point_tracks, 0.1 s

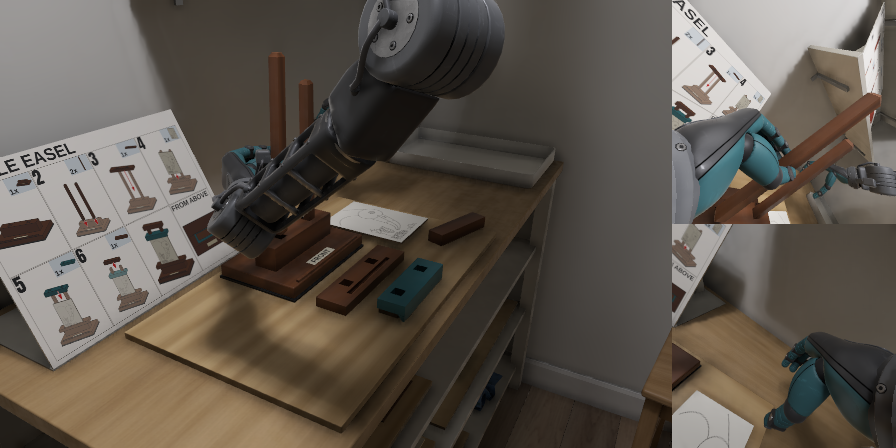R 8 -176 1260, -1 91 41, -88 -20 43, 72, tips 15 3 125, 21 91 126, 4 91 125, -12 91 122. L -99 -109 948, 54 -32 78, 84 30 -46, 13, tips 16 -31 124, 21 -59 126, 4 -59 125, -12 -57 121. Base. Camera 531, 1 -91 -42
0: (339.3, 85.2, 1.211)
1: (357.8, 144.5, 1.240)
2: (320.2, 138.3, 1.280)
3: (0.015, 0.003, 0.125)
4: (0.021, 0.091, 0.126)
5: (0.004, 0.091, 0.125)
6: (-0.012, 0.091, 0.122)
10: (222.9, 175.0, 0.854)
11: (282.0, 158.5, 0.940)
12: (266.1, 153.6, 0.955)
13: (0.016, -0.031, 0.124)
14: (0.021, -0.059, 0.126)
15: (0.004, -0.059, 0.125)
16: (-0.012, -0.057, 0.121)
base: (0.000, 0.000, 0.000)

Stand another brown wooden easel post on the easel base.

0: (339.2, 85.1, 1.211)
1: (357.7, 144.4, 1.240)
2: (320.1, 138.2, 1.280)
6: (-0.013, 0.091, 0.122)
10: (226.7, 178.9, 0.862)
11: (280.5, 158.9, 0.951)
12: (270.5, 156.2, 0.960)
13: (0.015, -0.051, 0.117)
14: (0.020, -0.047, 0.121)
15: (0.005, -0.056, 0.124)
16: (-0.012, -0.053, 0.120)
